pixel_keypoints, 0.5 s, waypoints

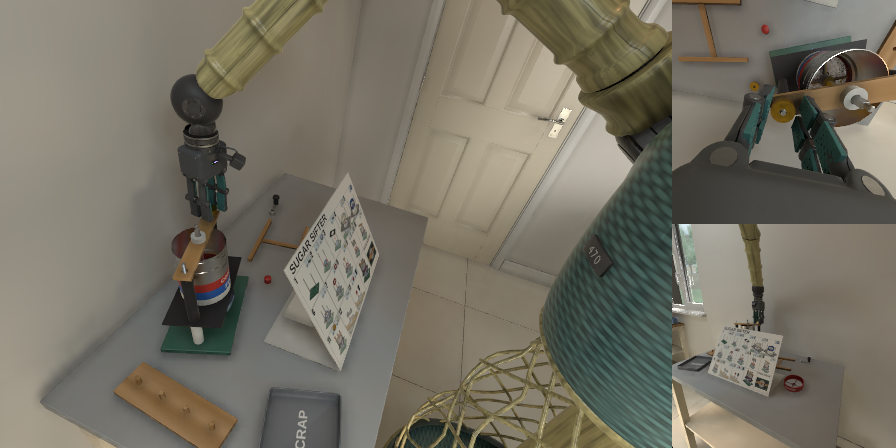R -281 -40 733, -14 79 60, -41 51 -76, 35. Base. Camera 720, 14 -78 -61

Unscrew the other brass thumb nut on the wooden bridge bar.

R368398499386473474361468528 B500500500
